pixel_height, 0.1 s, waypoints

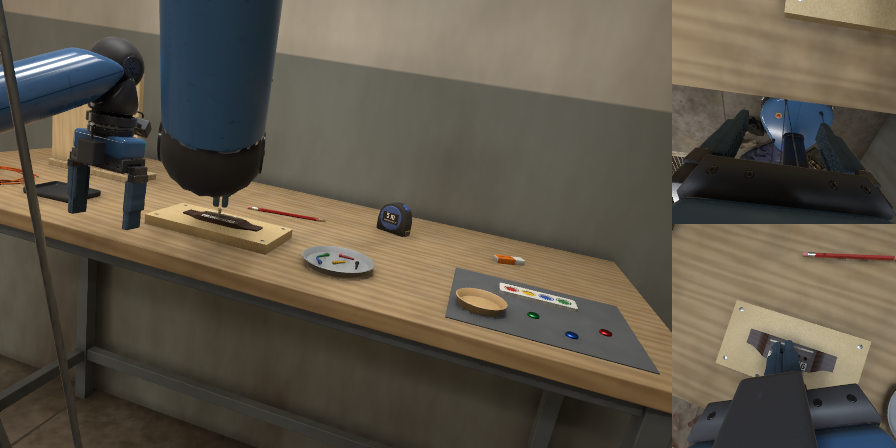R -177 229 898, -9 87 48, 98 0 19, 4. L -325 244 751, -3 100 -4, 94 1 -34, 94. Camera 293, 4 26 96, 99 -16 0

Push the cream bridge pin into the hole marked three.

R220198062500500500499 L103212048500501500500
